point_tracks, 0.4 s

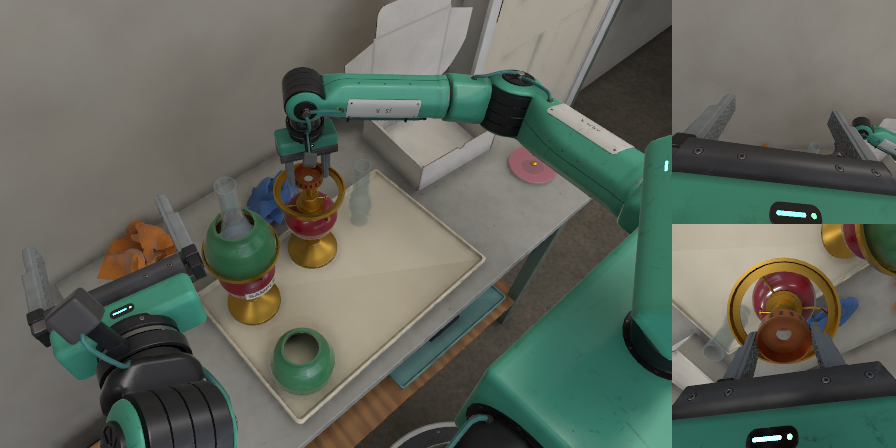R -56 -100 1084, 0 58 82, -96 24 -17, 58. L -215 11 494, -48 -67 56, 88 -40 27, 110. Base. Camera 1101, 1 -58 -82
0: (304.7, 130.9, 0.986)
1: (325.8, 169.2, 1.091)
2: (288.4, 177.9, 1.078)
10: (136.3, 338.2, 0.427)
11: (168.8, 206.9, 0.512)
12: (28.3, 264.2, 0.477)
base: (0.000, 0.000, 0.000)

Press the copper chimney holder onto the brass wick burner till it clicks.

0: (305.0, 132.2, 0.987)
1: (323.7, 171.0, 1.091)
2: (291.1, 178.5, 1.079)
10: (136.1, 338.2, 0.427)
11: (168.6, 207.0, 0.512)
12: (28.1, 264.3, 0.477)
